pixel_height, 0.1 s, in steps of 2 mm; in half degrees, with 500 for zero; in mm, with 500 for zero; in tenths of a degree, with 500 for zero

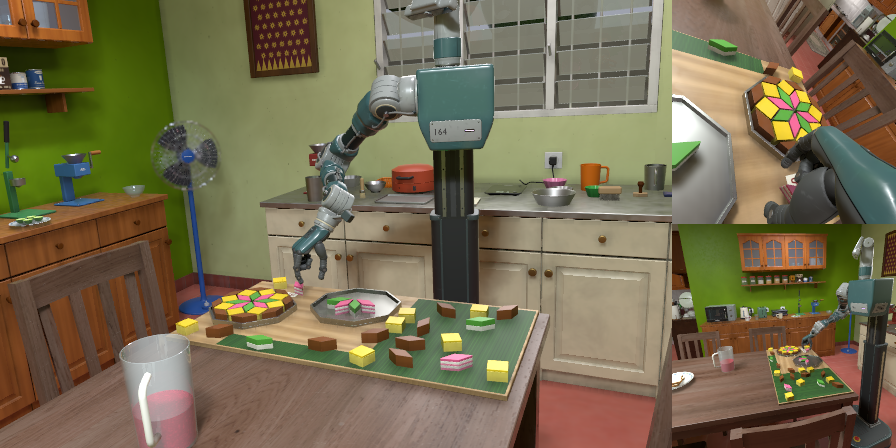R -100 481 1469, 1 100 -2, -91 0 -41, 27, tips 15 18 124, 15 76 125, 7 43 74, -10 41 66, -21 39 60. Base. Camera 1302, -1 22 97, 100 6 0

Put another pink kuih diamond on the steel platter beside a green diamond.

R302275408502521501501t500500500i500500500m500500500r500500500l500500500 B500500500
